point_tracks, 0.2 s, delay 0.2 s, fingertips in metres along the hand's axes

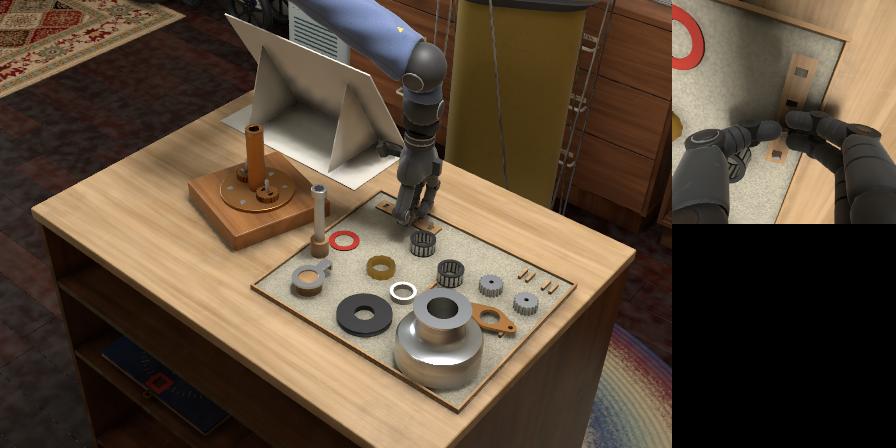R 156 -15 1882, -3 79 61, 48 -53 70, 4, tips 0 -14 159, 15 11 159, -15 13 160. Base. Camera 1175, 0 -78 -62
0: (415.9, 167.3, 1.808)
1: (408.7, 218.9, 1.873)
2: (413.6, 212.7, 1.890)
3 thumb: (0.000, -0.014, 0.159)
4 index: (0.015, 0.011, 0.159)
5 middle: (-0.015, 0.013, 0.160)
base: (0.000, 0.000, 0.000)

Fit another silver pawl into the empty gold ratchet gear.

0: (416.0, 166.5, 1.807)
1: (409.0, 217.7, 1.874)
2: (413.3, 212.2, 1.889)
3 thumb: (0.000, -0.013, 0.158)
4 index: (0.015, 0.012, 0.159)
5 middle: (-0.015, 0.011, 0.159)
